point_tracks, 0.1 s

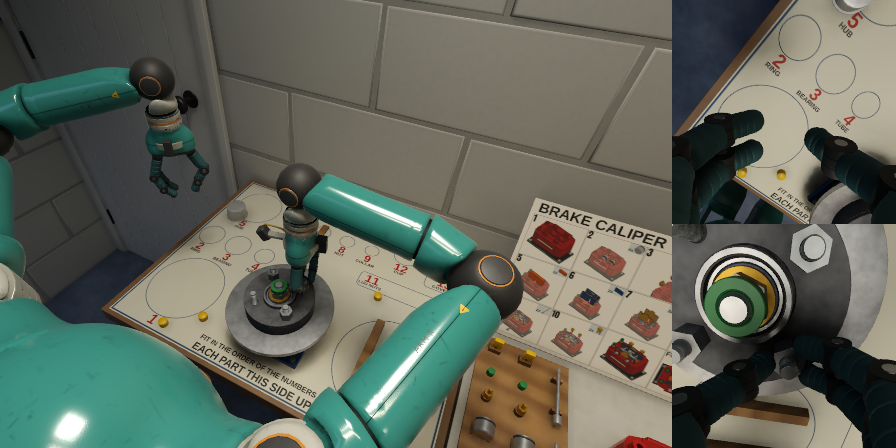R -65 116 729, -4 74 67, 21 -65 73, 13, tips 0 -14 145, 12 14 146, -12 17 146. L -331 -81 806, -4 74 67, 97 -13 20, 27, tips 0 23 145, 12 -21 146, -12 -22 146. Base. Camera 710, 5 -74 -67
0: (300.6, 238.2, 0.649)
1: (299.8, 288.3, 0.717)
2: (304.4, 275.5, 0.741)
3: (0.000, -0.014, 0.145)
4: (0.012, 0.014, 0.146)
5: (-0.012, 0.017, 0.146)
10: (168.7, 136.4, 0.725)
11: (194.4, 184.6, 0.810)
12: (171.6, 186.9, 0.801)
13: (0.000, 0.023, 0.145)
14: (0.012, -0.021, 0.146)
15: (-0.012, -0.022, 0.146)
base: (0.000, 0.000, 0.000)

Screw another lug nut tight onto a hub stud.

0: (300.1, 237.8, 0.649)
1: (298.2, 284.4, 0.723)
2: (305.1, 278.3, 0.735)
3: (0.000, -0.007, 0.142)
4: (0.012, 0.010, 0.145)
5: (-0.012, 0.011, 0.144)
10: (168.8, 136.6, 0.725)
11: (194.4, 184.8, 0.811)
12: (171.7, 187.1, 0.801)
15: (-0.012, -0.021, 0.147)
